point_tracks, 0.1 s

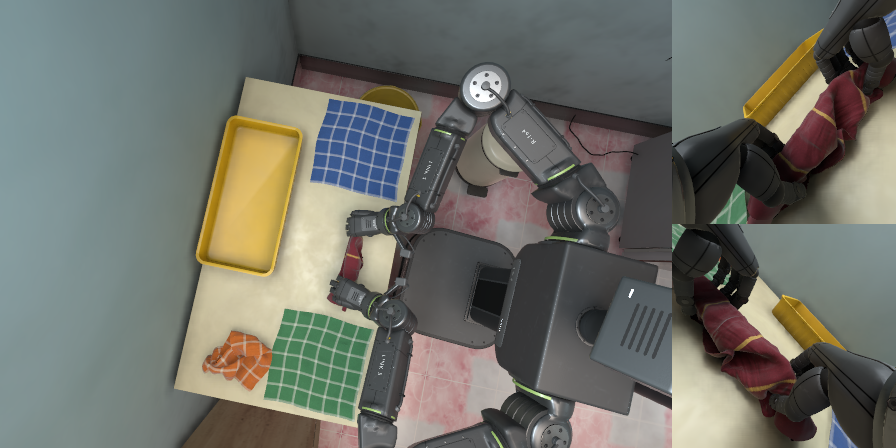R 50 19 977, -17 9 98, -98 3 -17, 1, tips 13 28 104, 18 46 105, 4 37 105, -10 38 102, -23 40 92. L 24 154 961, -16 1 99, 90 42 14, 27, tips 14 -12 105, 18 -51 105, 3 -52 105, -10 -48 103, -23 -47 92. Base. Camera 995, 0 -8 -100
0: (365.5, 226.7, 0.859)
1: (358.0, 230.2, 0.979)
2: (350.2, 230.5, 0.975)
3: (0.013, 0.028, 0.104)
4: (0.018, 0.046, 0.105)
5: (0.004, 0.037, 0.105)
6: (-0.010, 0.038, 0.102)
7: (-0.023, 0.040, 0.092)
10: (354.0, 290.6, 0.843)
11: (352.2, 286.1, 0.965)
12: (336.1, 278.9, 0.958)
13: (0.014, -0.012, 0.105)
14: (0.018, -0.051, 0.105)
15: (0.003, -0.052, 0.105)
16: (-0.010, -0.048, 0.103)
17: (-0.023, -0.047, 0.092)
base: (0.000, 0.000, 0.000)

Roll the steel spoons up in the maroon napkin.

0: (365.5, 226.7, 0.859)
1: (357.7, 230.2, 0.979)
2: (350.3, 230.4, 0.975)
3: (0.013, 0.029, 0.103)
4: (0.017, 0.045, 0.104)
5: (0.004, 0.036, 0.105)
7: (-0.023, 0.039, 0.092)
10: (353.7, 290.5, 0.845)
11: (349.7, 285.0, 0.966)
12: (338.7, 280.1, 0.961)
13: (0.013, -0.029, 0.102)
14: (0.018, -0.043, 0.103)
15: (0.004, -0.048, 0.104)
16: (-0.011, -0.046, 0.101)
17: (-0.023, -0.046, 0.092)
